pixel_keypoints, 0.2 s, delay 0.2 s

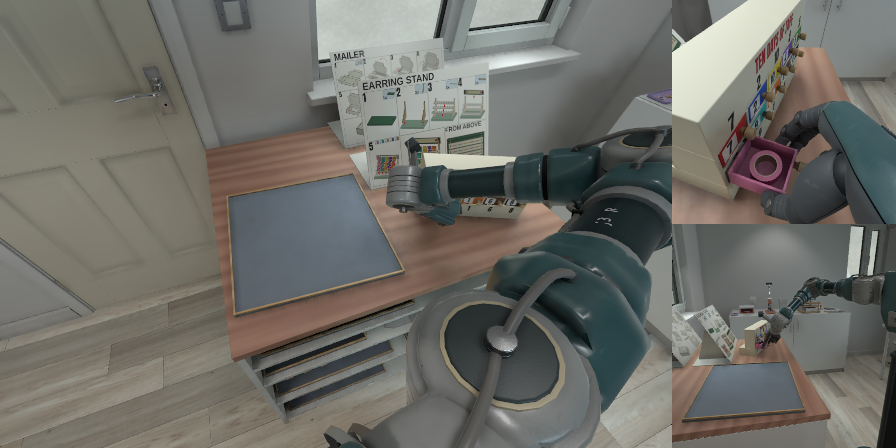R 243 -38 746, 4 20 98, 100 5 -5, 43, tips 15 18 124, 24 76 125, 6 76 125, -10 43 55, -22 42 51. Base. Head -50 48. Camera 1419, 0 -67 -74

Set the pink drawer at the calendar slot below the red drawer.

R611451507585472506604474506t501521496i499489498m500491498r500500500l500500500 B500500500
